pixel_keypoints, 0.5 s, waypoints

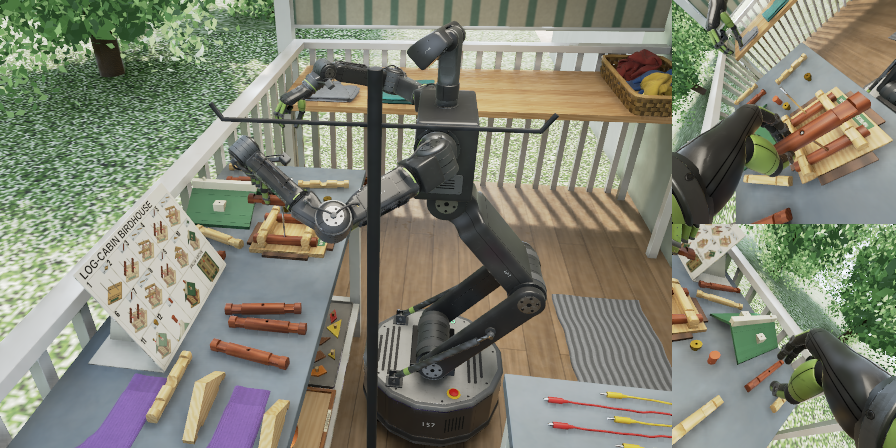R -163 -349 1916, -19 89 42, -89 2 -45, 36, tips 15 21 125, 24 72 125, 7 73 125, -10 41 66, -21 39 60. L -194 -75 1591, 4 85 53, -17 53 -83, 18, tips 16 -32 123, 24 -65 125, 7 -65 125, -10 -43 56, -22 -42 51. Base. Camera 942, -3 -85 -53

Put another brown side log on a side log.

R458299500461350501444349499i500500500m500500500r500500499l500500500 L431437523434493527436487518t503470487i497514495m499516493r499501500l500500500 B500500500
